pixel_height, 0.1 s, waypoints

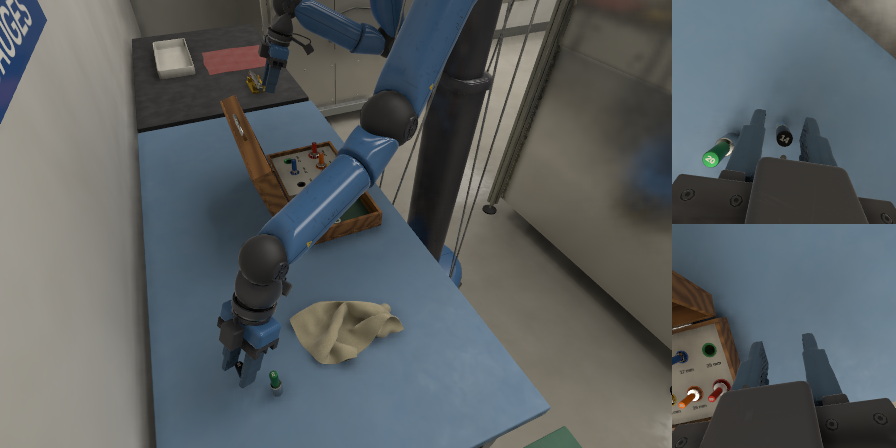R -202 490 1102, -32 94 -10, -30 0 95, 36. L -171 635 301, -27 90 -33, -76 0 65, 36. Base. Camera 691, -1 69 72, 100 1 0

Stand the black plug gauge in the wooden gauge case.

R268084202 L238368056501501500464 B500500500
